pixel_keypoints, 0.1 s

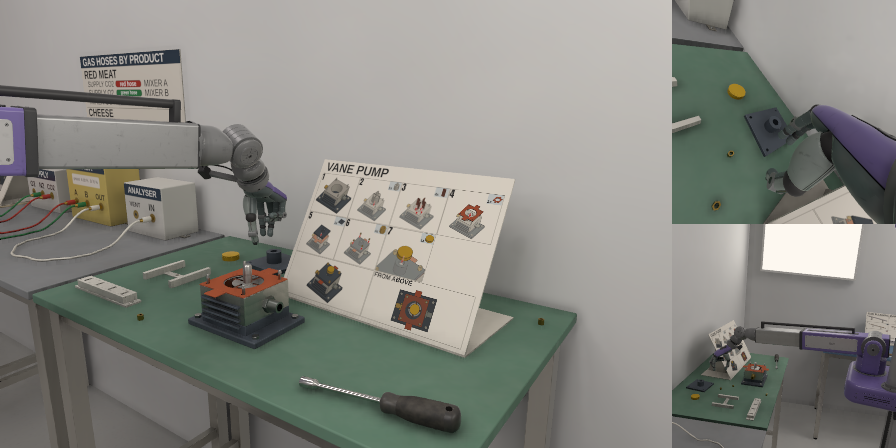R -163 22 1158, 1 97 24, 25 -23 94, 48, tips 15 17 122, 23 81 123, 6 79 123, -8 31 78, -18 32 70. Base. Camera 1235, -1 -97 -25

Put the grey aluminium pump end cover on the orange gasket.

R429432549425516546436504550t500495500i500503500m500504500r500500500l501500501 B500500500
